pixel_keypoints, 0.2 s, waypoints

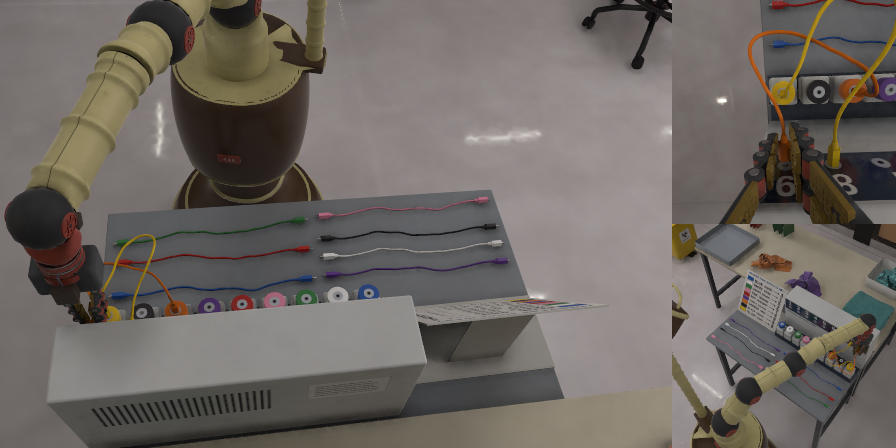R -411 157 1028, -8 59 80, 99 -7 15, 14. Base. Camera 1904, 8 -56 -82

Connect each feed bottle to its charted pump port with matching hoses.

R238583497250639498262638496 B500500500
